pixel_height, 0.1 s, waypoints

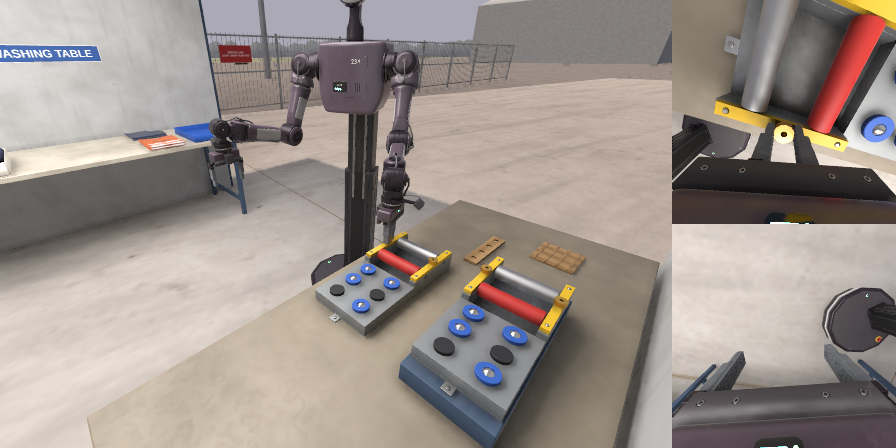R -447 453 1219, 0 100 0, 69 0 72, 110. L 175 539 889, 0 100 0, -55 0 -84, 25. Base. Camera 619, 0 48 88, 100 0 0

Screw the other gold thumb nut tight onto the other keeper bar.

R228179165499502500500 L387237080500535500491 B499500500
